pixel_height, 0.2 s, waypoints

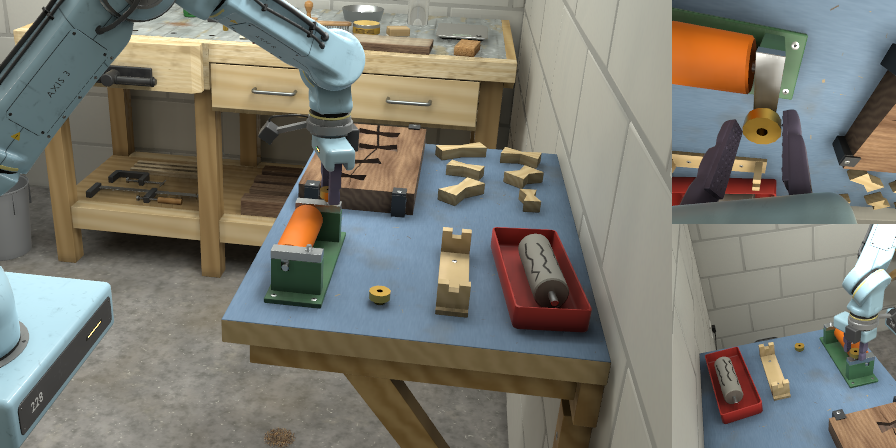R 2 480 1188, 0 100 1, -24 -1 97, 38. Camera 571, 1 42 91, 100 -3 0

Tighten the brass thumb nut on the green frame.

R322185092500446500500
